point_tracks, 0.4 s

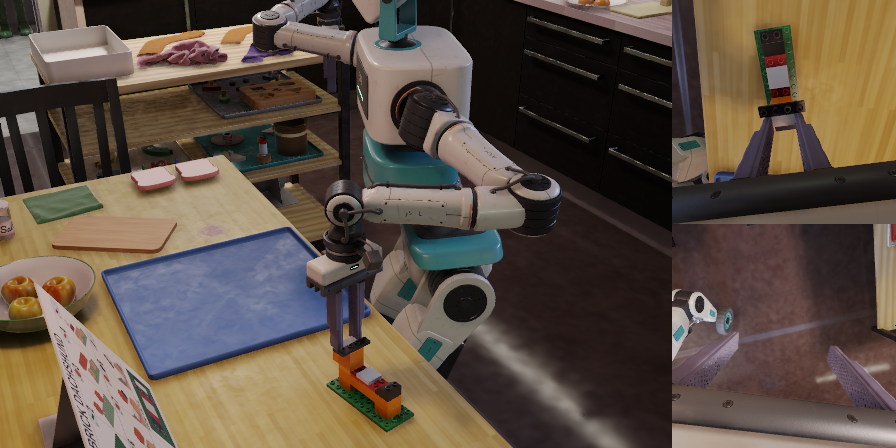R -18 -417 2335, 2 89 46, -9 -46 89, 128. L 17 197 1399, 2 89 46, -77 30 -56, 31. Base. Camera 1682, -2 -89 -46
0: (328.0, 38.6, 2.280)
1: (330.9, 87.5, 2.270)
2: (326.9, 72.2, 2.401)
10: (344.3, 276.8, 1.344)
11: (333.7, 341.5, 1.385)
12: (356.0, 330.3, 1.414)
base: (0.000, 0.000, 0.000)

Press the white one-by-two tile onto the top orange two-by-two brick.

0: (327.9, 38.5, 2.280)
1: (330.8, 87.4, 2.270)
2: (326.8, 72.1, 2.401)
10: (344.6, 276.6, 1.344)
11: (330.0, 343.4, 1.380)
12: (360.2, 328.3, 1.418)
